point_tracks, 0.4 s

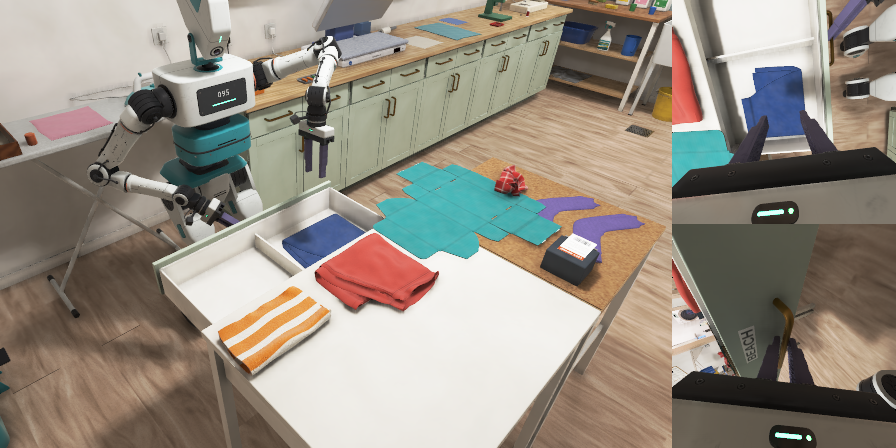R -337 29 1751, 82 51 26, -48 34 81, 15. L -71 -184 1627, -4 88 48, -70 -37 61, 59. Base. Camera 1099, 3 -81 -59
0: (216.7, 214.1, 1.720)
1: (246.5, 229.1, 1.737)
2: (243.5, 232.2, 1.766)
10: (315.1, 136.8, 1.569)
11: (306.9, 166.8, 1.651)
12: (322.2, 173.5, 1.602)
base: (0.000, 0.000, 0.000)

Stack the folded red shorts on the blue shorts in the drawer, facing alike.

0: (209.8, 209.2, 1.706)
1: (240.5, 223.9, 1.722)
2: (236.2, 227.9, 1.762)
10: (317.6, 139.9, 1.563)
11: (309.6, 170.1, 1.644)
12: (325.0, 176.7, 1.595)
